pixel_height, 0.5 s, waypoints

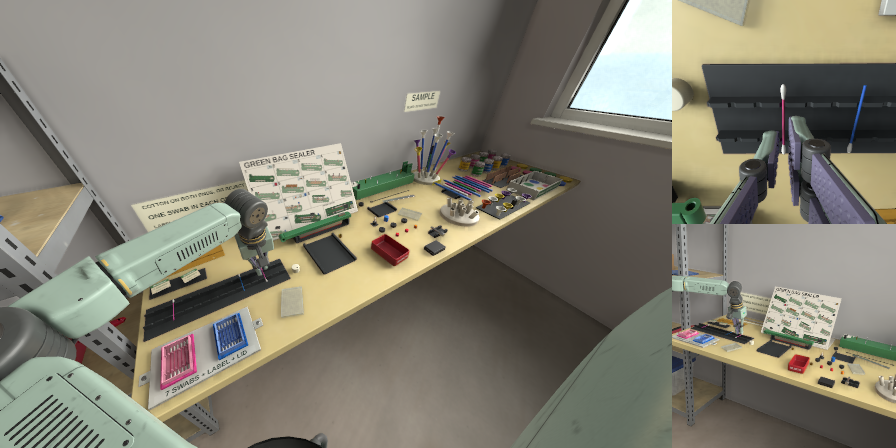R -229 508 473, -12 97 20, -86 0 -51, 8. Base. Camera 556, 0 59 80, 100 0 0

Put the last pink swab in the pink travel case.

R261268034500500500501 B500500500
